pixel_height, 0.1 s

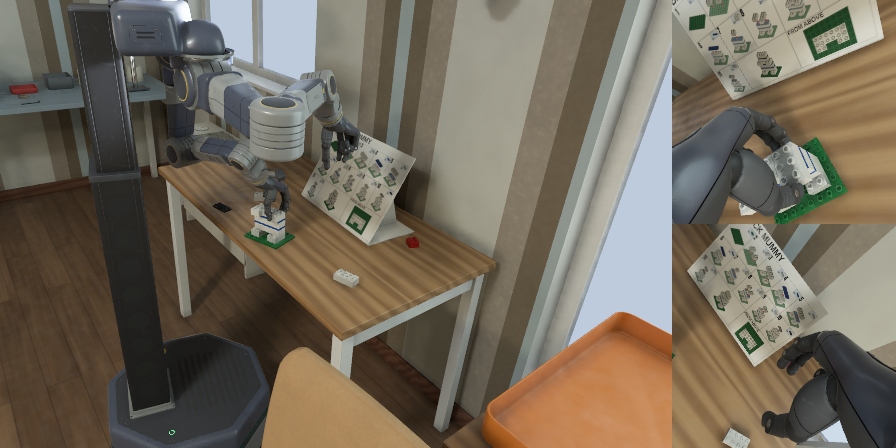R 23 443 1198, 0 100 0, 54 0 84, 53, tips 15 13 124, 24 81 125, 6 81 125, -10 40 66, -21 39 60. L -141 670 1326, 0 100 -3, -55 -2 -83, 41, tips 15 -19 124, 23 -75 125, 7 -75 124, -10 -43 56, -22 -42 51. Base. Camera 765, 3 46 89, 100 -6 0

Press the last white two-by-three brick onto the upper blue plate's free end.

R334159322500500500499t500500500i500500500m500500500r500500500l500500500 L275214091502500500485t501490498i499504500m500504499r500501500l501500500 B500500500
